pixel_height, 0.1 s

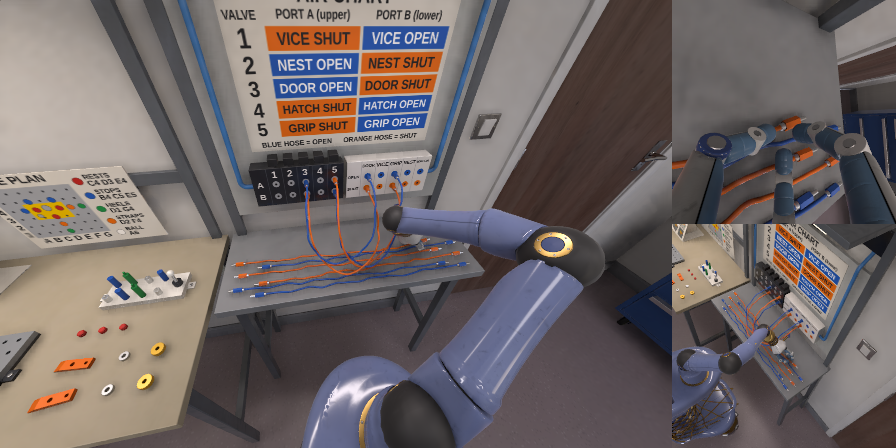R 294 573 583, 52 72 46, 84 -35 -41, 20, tips 0 -18 147, 16 9 147, -16 9 147. Base. Head -10 41. Camera 617, 0 66 75, 100 0 0

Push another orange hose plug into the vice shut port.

R420235042500498499499t500500500i500500500m500500500 B500500500
